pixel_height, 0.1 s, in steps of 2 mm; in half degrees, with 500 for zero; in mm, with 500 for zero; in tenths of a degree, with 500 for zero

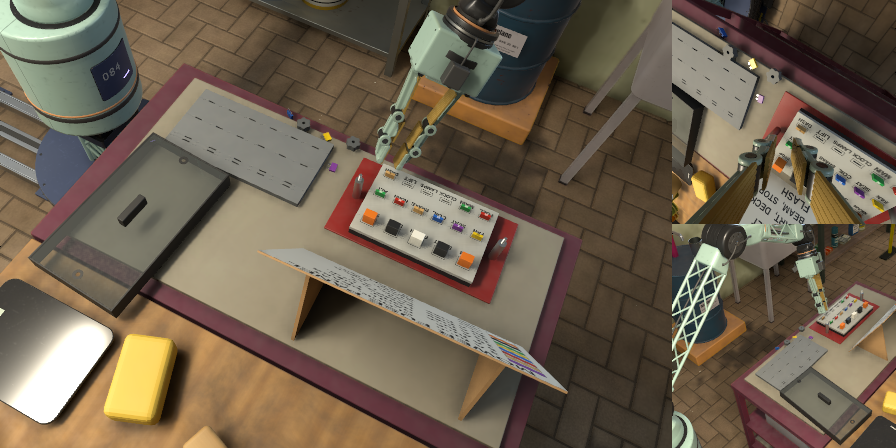R 169 819 617, -36 87 -34, 93 34 -12, 26. Base. Camera 1800, 7 87 49, 100 -8 0

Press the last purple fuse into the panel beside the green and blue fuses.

R383148491499537481500 B500500500
